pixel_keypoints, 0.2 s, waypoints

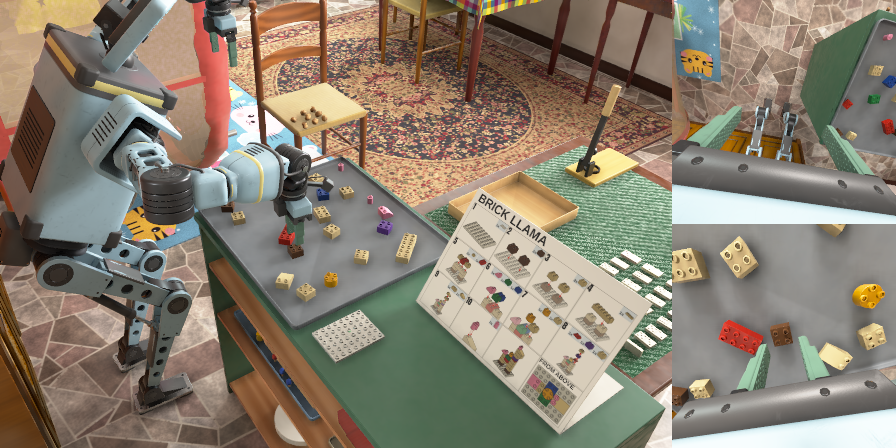R -100 25 1525, 1 79 62, 45 55 -70, 40. L -318 -482 1770, 0 78 62, 55 52 -66, 110. Base. Camera 1036, 0 -78 -62

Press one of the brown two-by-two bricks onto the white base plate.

R456459505454508505464528505 L383184500 B500500500
